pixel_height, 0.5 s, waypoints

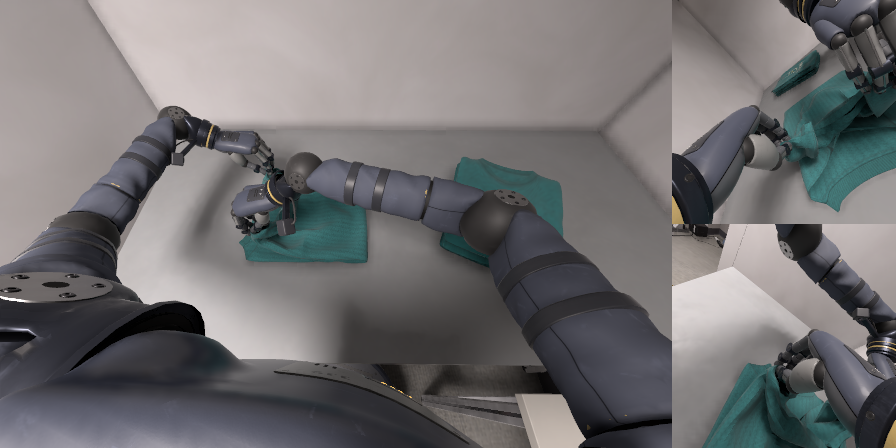R -192 505 310, -17 99 1, -98 -17 4, 0, tips 17 48 121, 24 57 126, 4 55 125, -13 49 121, -27 52 110. L -194 503 493, 40 92 0, -92 40 1, 0, tips 18 -47 121, 20 -59 126, 4 -55 124, -13 -50 121, -27 -52 109. Base. Head 17 57. Camera 601, 0 84 54, 100 0 0

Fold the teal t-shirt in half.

R252234067501500500500t504526484i495475488m501490495r500501500l500501500 L262178067500500497500t502473483i500524489m501509495r500500500l500499500 B500500499 E499500
